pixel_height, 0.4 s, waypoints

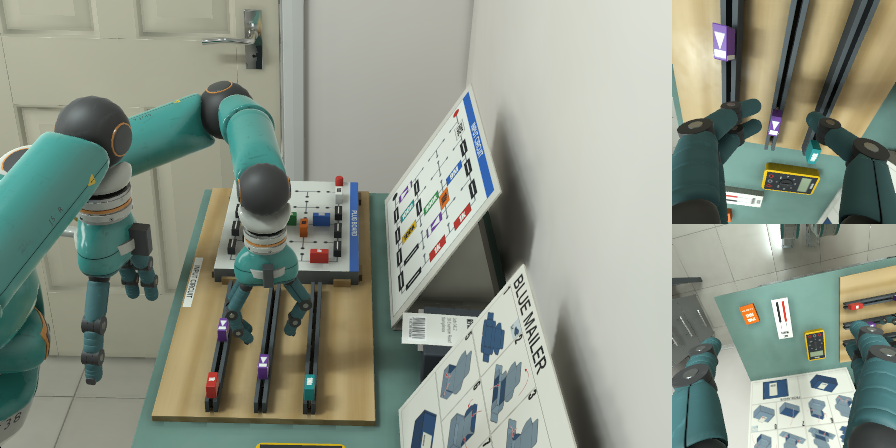R -229 626 809, 0 100 0, 16 0 99, 126, tips 0 -75 146, 12 74 147, -12 74 147. L -87 840 1084, 0 100 0, 99 0 14, 46, tips 0 32 146, 12 -31 147, -12 -31 146. Base. Camera 931, 1 52 85, 100 -2 0

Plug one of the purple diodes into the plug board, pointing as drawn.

R118325304 L262346082500517500500t500500500i500500500m500500500 B500500500
